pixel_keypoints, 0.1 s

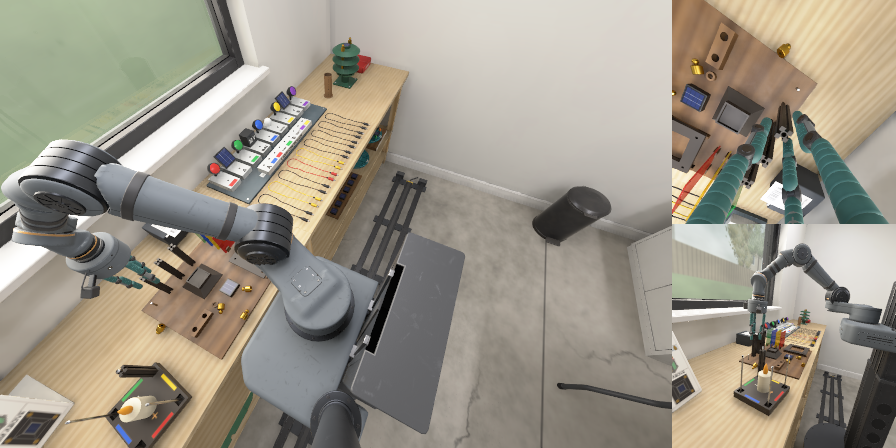R -570 164 734, 0 52 85, -63 66 -41, 40. Base. Camera 840, 0 -53 -85

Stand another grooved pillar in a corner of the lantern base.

R281558504321570504302591504 B500500500
